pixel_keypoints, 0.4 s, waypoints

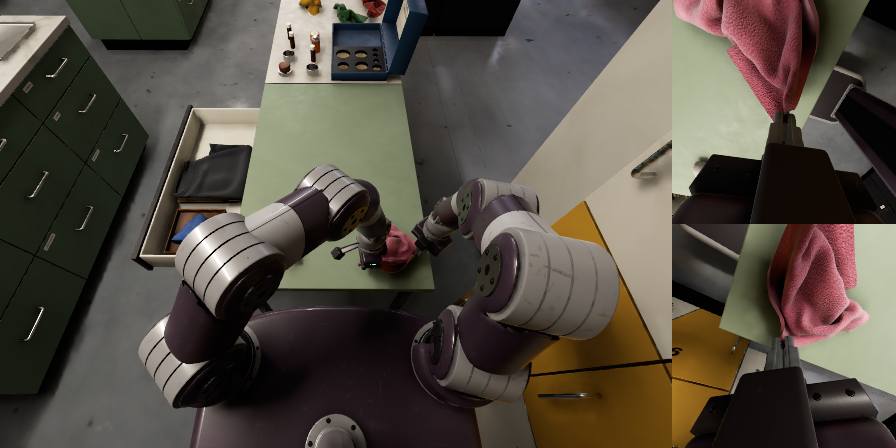R 256 77 907, -5 45 89, -61 -72 33, 5. L 87 114 882, 0 49 87, 14 86 -49, 5. Base. Head 0 60. Camera 1020, 0 -50 -87

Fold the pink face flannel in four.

R598506484587539484580526487 L530523487527554491527547486 B500500500
